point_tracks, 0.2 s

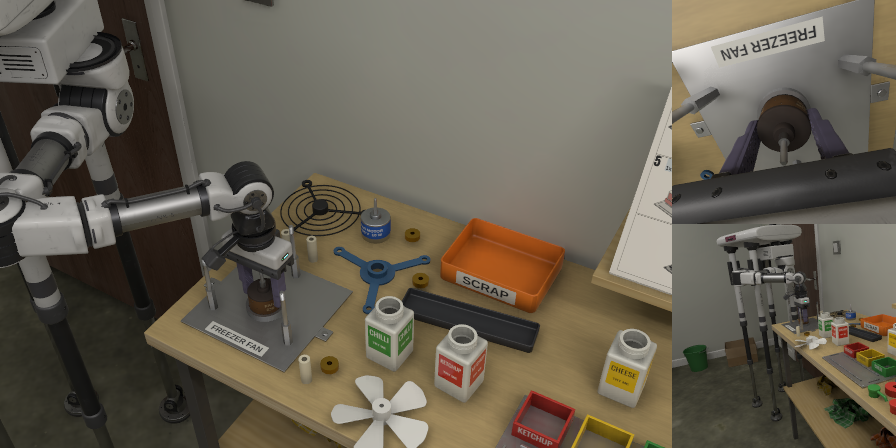R -123 116 1357, 5 77 64, -84 -31 44, 55. Base. Camera 998, -5 -76 -64
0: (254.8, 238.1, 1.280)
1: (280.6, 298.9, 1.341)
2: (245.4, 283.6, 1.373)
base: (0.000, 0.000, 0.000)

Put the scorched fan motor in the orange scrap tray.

0: (254.1, 227.5, 1.266)
1: (277.7, 288.4, 1.329)
2: (247.0, 275.0, 1.358)
